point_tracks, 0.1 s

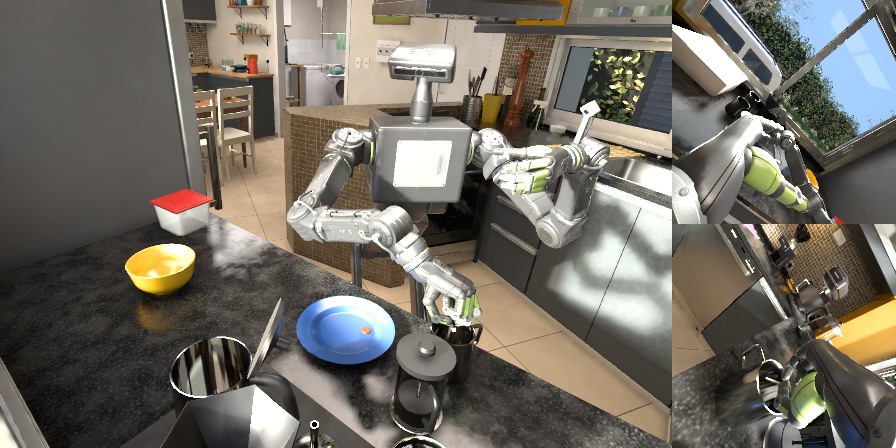R 220 193 716, 8 99 12, 92 -3 -39, 0, tips 17 36 106, 19 54 107, 6 45 64, -10 42 58, -22 41 52. L 340 -129 787, -98 -6 19, 19 -48 86, 96, tips 15 12 123, 21 -106 124, 4 -106 125, -13 -107 122, -28 -104 102. Camera 584, 3 -89 -45
0: (450.6, 264.1, 0.702)
1: (448.2, 326.9, 0.720)
2: (459.4, 327.7, 0.713)
3: (0.017, 0.036, 0.106)
4: (0.019, 0.054, 0.107)
5: (0.006, 0.045, 0.064)
6: (-0.010, 0.042, 0.058)
7: (-0.022, 0.041, 0.052)
10: (566.2, 161.7, 0.765)
11: (497.1, 150.5, 0.837)
12: (507.2, 170.0, 0.737)
13: (0.015, 0.012, 0.123)
14: (0.021, -0.106, 0.124)
15: (0.004, -0.106, 0.125)
16: (-0.013, -0.107, 0.122)
17: (-0.028, -0.104, 0.102)

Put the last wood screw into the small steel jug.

0: (450.7, 264.0, 0.702)
1: (446.4, 326.8, 0.722)
2: (461.4, 327.8, 0.711)
3: (0.017, 0.032, 0.106)
4: (0.018, 0.062, 0.108)
5: (0.006, 0.043, 0.068)
6: (-0.010, 0.042, 0.061)
7: (-0.022, 0.041, 0.055)
10: (566.1, 161.7, 0.765)
11: (497.1, 150.6, 0.837)
12: (507.2, 170.0, 0.737)
